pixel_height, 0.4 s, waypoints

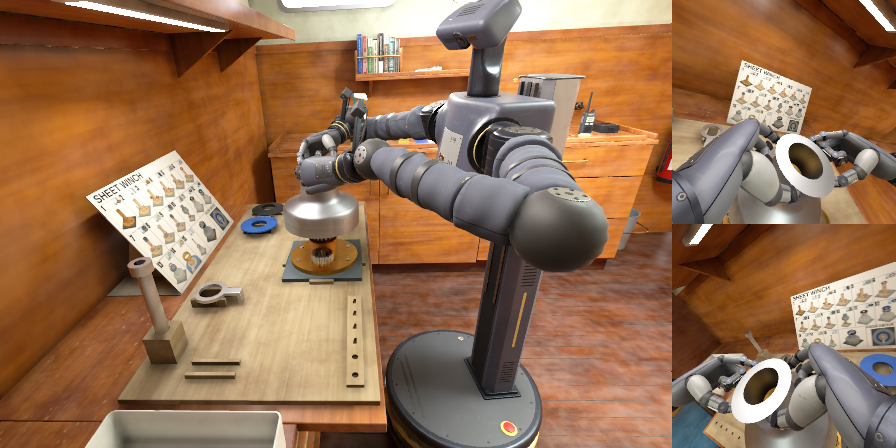R -58 241 854, 4 48 -88, -100 0 -5, 41, tips 11 8 124, 13 84 125, 7 44 66, -10 42 59, -22 41 53. L -52 241 777, -4 46 88, 100 0 5, 42, tips 12 -9 124, 12 -87 125, 6 -45 62, -10 -43 56, -22 -42 51. Base. Camera 510, -2 43 90, 100 4 0

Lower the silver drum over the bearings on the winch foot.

R319180229500500502485t509509500i502493500m500500499r500500500l500500499 L319190227501500501486t509487500i503515500m500500500r500500500l500500500 B500500500
